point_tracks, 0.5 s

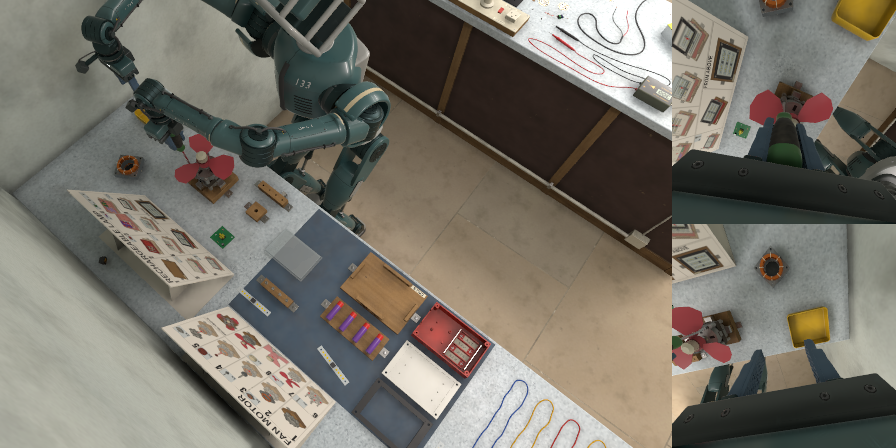R -602 -406 1405, 0 40 92, -76 -59 26, 56. L -459 -238 1382, 1 40 92, 50 -79 34, 29. Base. Camera 1422, 0 -40 -92
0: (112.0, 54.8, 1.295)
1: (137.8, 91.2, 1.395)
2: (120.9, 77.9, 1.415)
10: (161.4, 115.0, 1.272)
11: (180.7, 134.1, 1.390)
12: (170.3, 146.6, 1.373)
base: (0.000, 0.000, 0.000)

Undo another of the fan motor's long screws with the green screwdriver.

0: (111.9, 54.9, 1.295)
1: (137.7, 91.3, 1.395)
2: (120.9, 77.9, 1.415)
10: (162.0, 116.5, 1.272)
11: (174.1, 139.2, 1.386)
12: (177.9, 144.0, 1.379)
